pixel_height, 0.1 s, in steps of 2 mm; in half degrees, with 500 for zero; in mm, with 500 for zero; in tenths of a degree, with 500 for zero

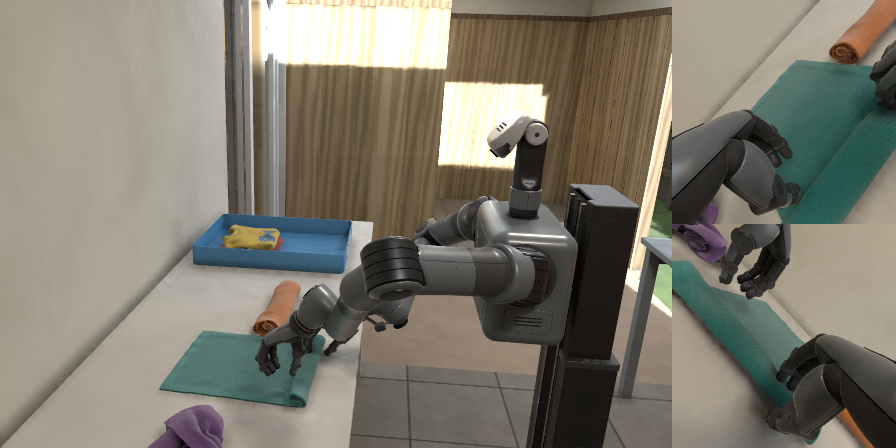R -22 781 1374, -34 94 6, -94 -33 -13, 32, tips 16 23 123, 26 72 124, 6 72 125, -15 71 121. L -102 742 1214, 1 100 0, 91 -1 -42, 31, tips 17 -23 124, 26 -71 125, 6 -71 125, -15 -71 121. Base. Camera 1605, 1 30 95, 100 -3 0

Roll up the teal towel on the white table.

R318349411500500500501t500499501i500498500m500500500r500500500 L290367432501500510503t500502500i500499500m500498500r500499500 B500500500
